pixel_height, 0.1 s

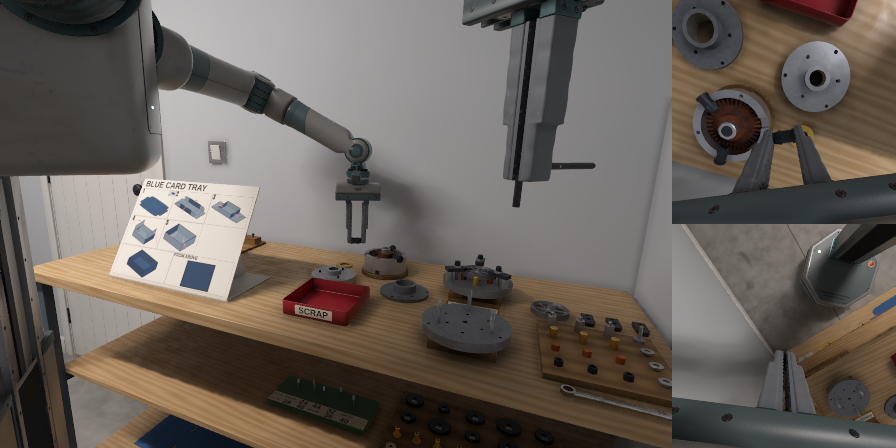R 156 19 318, 0 100 0, -42 0 91, 4. L 64 289 1115, 0 100 0, -100 0 -4, 30. Base. Camera 390, 0 21 98, 100 -1 0

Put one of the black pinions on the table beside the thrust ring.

R525164371500500500496 L333240088500500500470 B500500500
